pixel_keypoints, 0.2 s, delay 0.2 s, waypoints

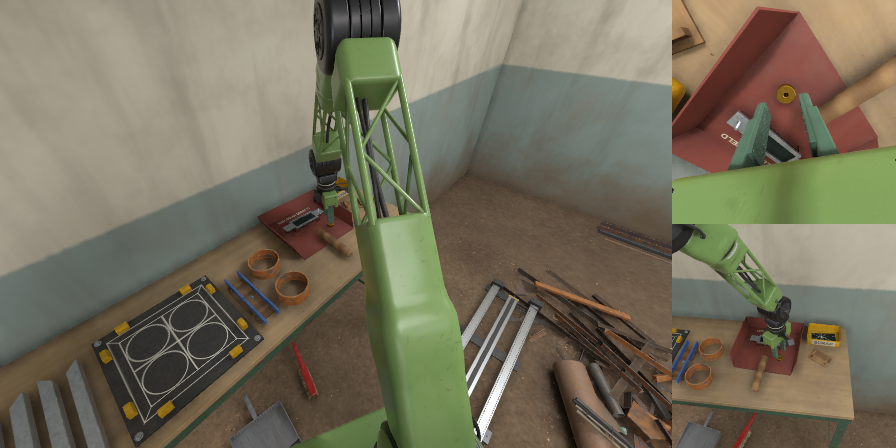R -26 -22 1064, 4 75 66, 28 62 -73, 38. Base. Camera 1523, 0 -77 -64

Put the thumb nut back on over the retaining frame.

R492451501491483499495497498 B500500500
